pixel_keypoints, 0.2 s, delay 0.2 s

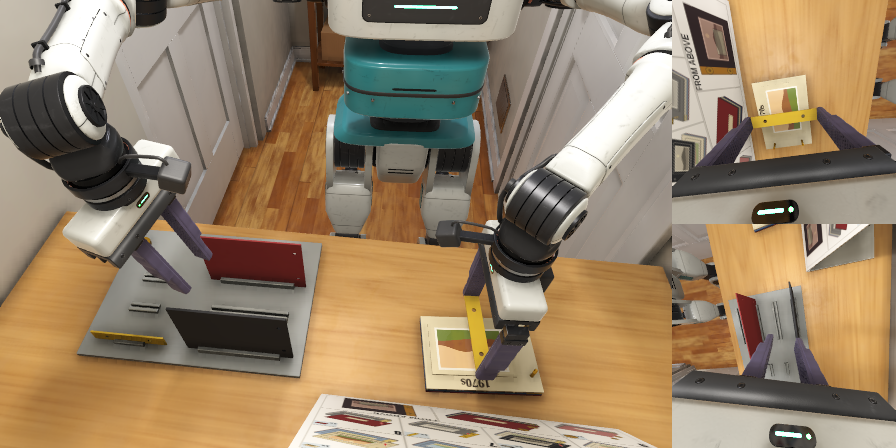R -188 56 591, 18 56 81, -40 79 -46, 40. L 206 150 660, -2 65 76, 5 -76 65, 119. Base. Camera 686, -2 -65 -76

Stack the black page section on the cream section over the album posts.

R314509529351569524336627506 L666604531639612521653734533 B500500500
